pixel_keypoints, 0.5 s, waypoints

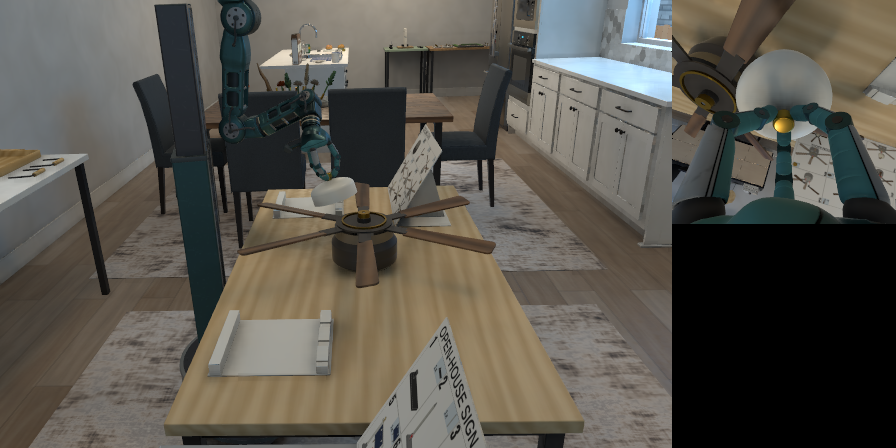R -27 -155 1750, 34 92 22, 29 -32 90, 19, tips 0 -18 152, 15 9 152, -16 9 152. Base. Camera 723, -3 -93 -37

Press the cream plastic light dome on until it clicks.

R502358422512419426514416419t500520489i475486483m527484482 B500500500
